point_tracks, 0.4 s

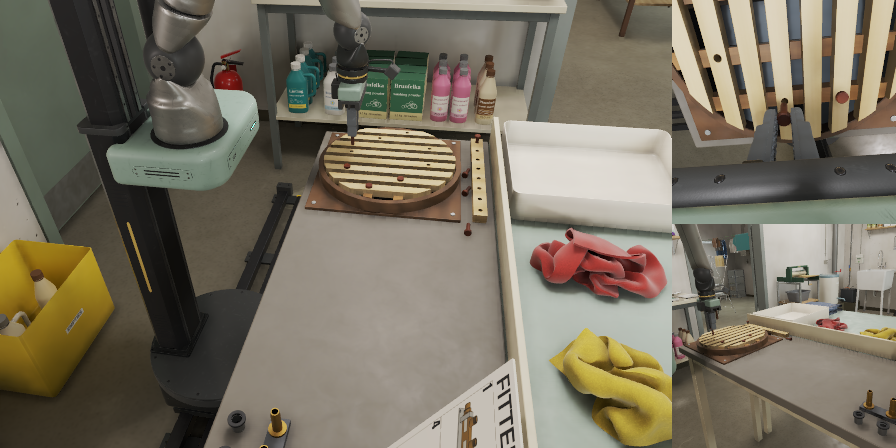R 39 -217 1237, 2 78 62, -17 61 -77, 13. Base. Camera 703, -2 -78 -62
0: (351.7, 77.6, 1.162)
1: (353.1, 124.2, 1.249)
2: (350.9, 131.1, 1.224)
base: (0.000, 0.000, 0.000)

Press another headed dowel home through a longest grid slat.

0: (350.8, 79.4, 1.165)
1: (351.6, 127.1, 1.247)
2: (350.3, 131.4, 1.231)
